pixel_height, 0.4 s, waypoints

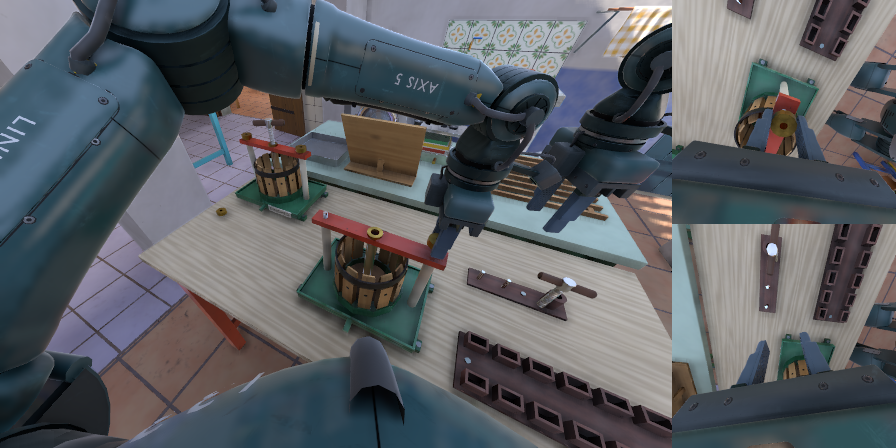R 344 239 281, 1 100 0, -12 0 -99, 44. L 171 275 252, -1 100 0, -33 -1 -94, 32. Base. Head 7 43. Camera 509, 0 68 73, 100 0 0

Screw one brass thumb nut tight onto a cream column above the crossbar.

R544213270 L437244227500500500468 B500500500
